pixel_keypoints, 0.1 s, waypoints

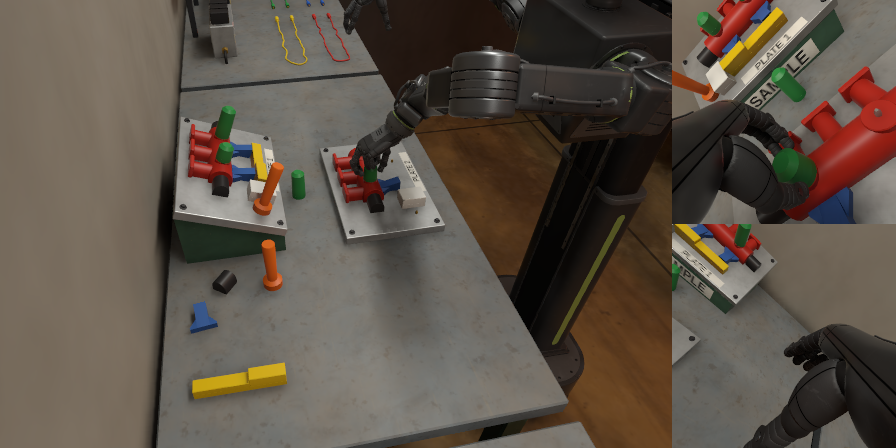R 80 -480 1209, 0 73 68, -99 11 -13, 81, tips 13 -10 103, 18 89 104, 3 90 105, -11 90 102, -24 88 86. L 79 -124 1111, 0 73 69, 98 -13 14, 32, tips 13 -18 104, 20 -62 105, 5 -63 104, -8 -35 48, -18 -35 43. Base. Camera 749, 0 -73 -68

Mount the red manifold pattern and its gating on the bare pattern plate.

R534136500551205500511209500t500500500 L538321472548392475522396474t500503500i500498500m500498501r500501505l500502505 B500500500
